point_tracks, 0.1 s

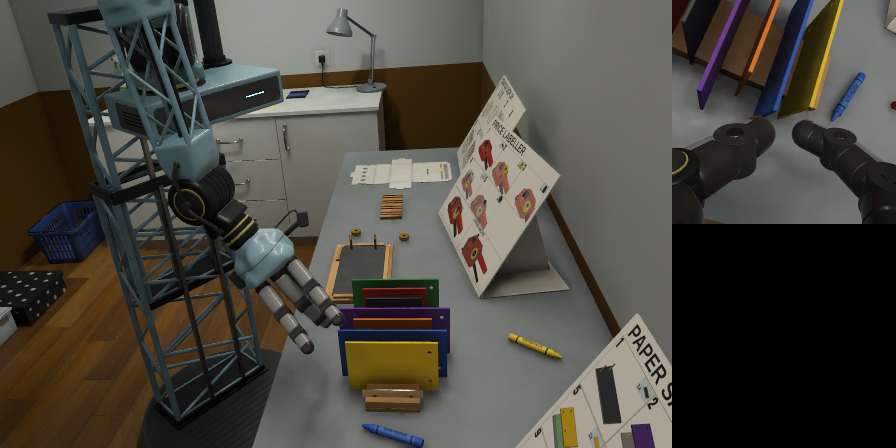R -28 151 961, 67 72 17, 12 13 -99, 11, tips 0 -19 175, 30 123 159, 0 16 178, -30 123 159. Camera 704, -9 -89 -44
0: (268.9, 262.0, 0.940)
1: (317.3, 310.1, 0.976)
2: (318.9, 315.3, 0.945)
3: (0.000, -0.019, 0.175)
4: (0.030, 0.123, 0.159)
5: (0.000, 0.016, 0.178)
6: (-0.030, 0.123, 0.159)

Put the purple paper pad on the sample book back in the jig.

0: (260.7, 261.4, 0.962)
1: (314.1, 302.6, 0.997)
2: (313.7, 309.4, 0.967)
3: (0.000, -0.019, 0.176)
4: (0.030, 0.125, 0.157)
6: (-0.030, 0.125, 0.157)
